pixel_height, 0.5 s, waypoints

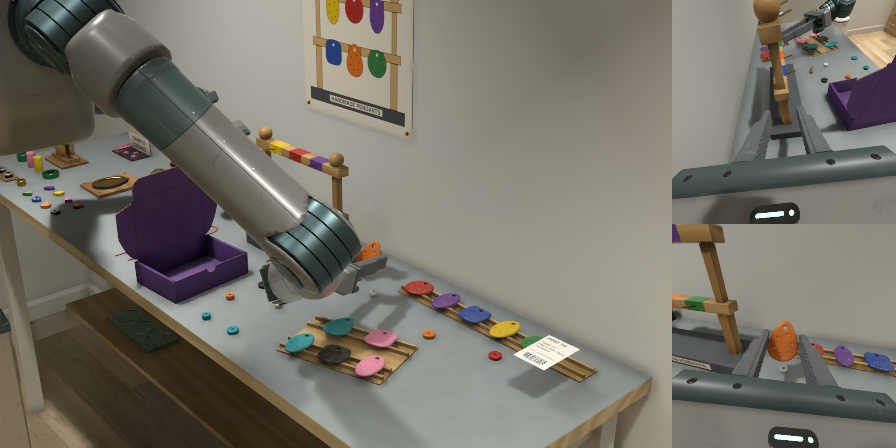R 47 731 1531, 56 22 79, 79 13 -60, 49. L -200 699 1864, 56 50 -66, -76 0 -64, 42. Base. Camera 826, -1 40 92, 100 2 0

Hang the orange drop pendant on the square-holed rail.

R273216128510525472494 L251180127 B500500500
